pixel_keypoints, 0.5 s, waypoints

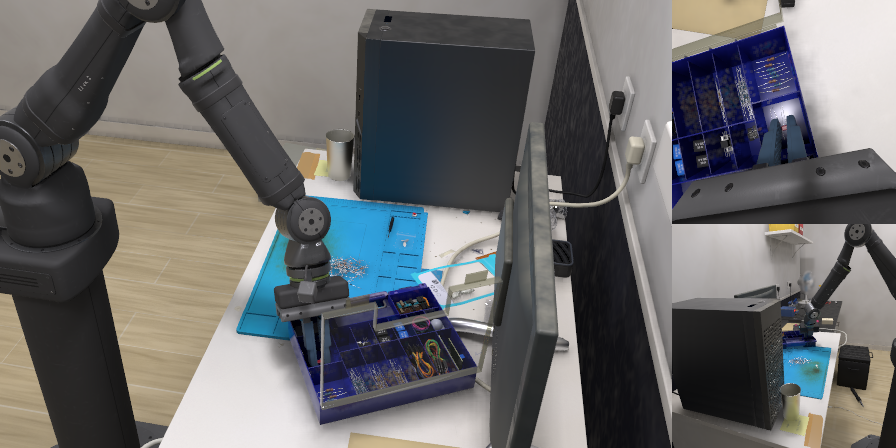R -27 211 1171, 11 98 17, -96 15 -24, 10. Camera 1618, 1 -82 -57

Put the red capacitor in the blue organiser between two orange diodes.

R474587500495691502468700499
